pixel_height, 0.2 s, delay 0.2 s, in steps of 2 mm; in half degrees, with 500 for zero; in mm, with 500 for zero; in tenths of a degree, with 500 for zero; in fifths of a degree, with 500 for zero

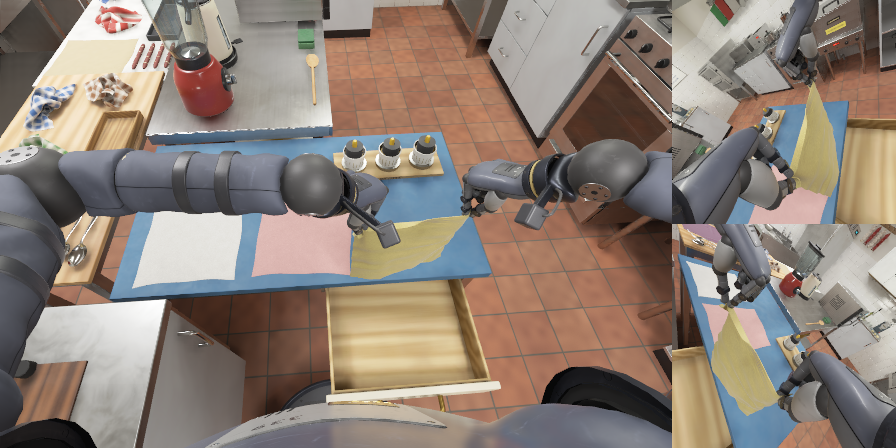R 244 482 328, 0 100 0, -62 0 78, 0, tips 9 44 123, 17 50 125, 6 45 63, -10 43 56, -22 41 51. L 51 485 304, 0 100 0, -65 0 -76, 0, tips 14 -32 124, 18 -45 124, 6 -45 63, -10 -43 56, -22 -41 51. Base. Head -5 58. Camera 1610, 0 85 53, 100 0 0

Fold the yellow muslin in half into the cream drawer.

R471241550500498500500t509526487i505472484m500500500r500500500l501500500 L365252549500500500500t504472489i505525485m500500500r500500500l500500500 B500500500
